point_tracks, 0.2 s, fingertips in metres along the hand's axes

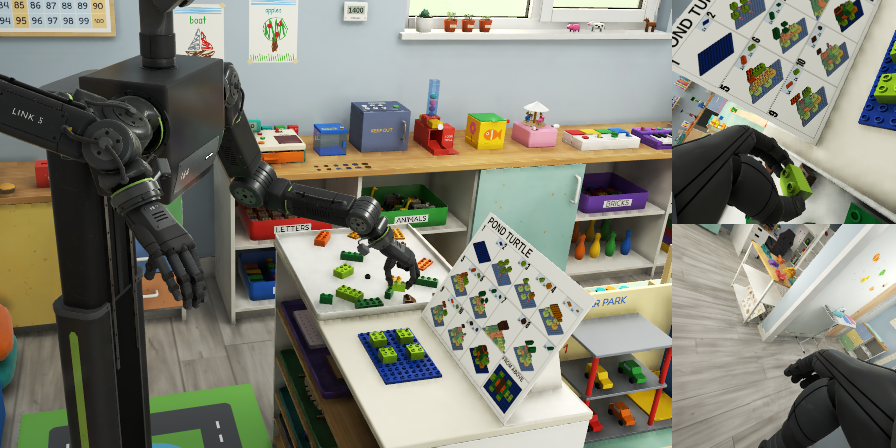R -221 83 1006, -6 92 40, 80 28 -52, 81, tips 13 -10 103, 18 89 104, 3 90 105, -11 90 102, -24 88 86. L 155 143 1795, -3 85 53, -99 -8 9, 27, tips 12 -19 104, 20 -58 106, 5 -59 105, -8 -36 47, -18 -35 43. Base. Camera 910, 5 -92 -40
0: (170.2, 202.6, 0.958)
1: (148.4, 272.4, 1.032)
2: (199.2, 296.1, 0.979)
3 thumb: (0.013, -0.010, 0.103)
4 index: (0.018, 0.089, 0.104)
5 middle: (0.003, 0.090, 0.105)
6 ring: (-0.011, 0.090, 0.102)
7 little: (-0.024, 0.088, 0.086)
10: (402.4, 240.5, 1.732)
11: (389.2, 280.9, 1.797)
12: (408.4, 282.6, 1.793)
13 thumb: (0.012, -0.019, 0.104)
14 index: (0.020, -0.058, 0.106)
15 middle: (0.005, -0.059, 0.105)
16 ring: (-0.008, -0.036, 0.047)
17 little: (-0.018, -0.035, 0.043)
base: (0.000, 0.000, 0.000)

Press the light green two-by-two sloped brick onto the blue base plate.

0: (170.1, 202.6, 0.958)
1: (148.4, 272.5, 1.032)
2: (199.2, 296.2, 0.979)
10: (400.5, 252.2, 1.670)
11: (389.2, 294.1, 1.733)
12: (402.5, 294.1, 1.735)
13 thumb: (0.014, -0.039, 0.098)
14 index: (0.019, -0.048, 0.103)
15 middle: (0.005, -0.050, 0.102)
17 little: (-0.018, -0.034, 0.043)
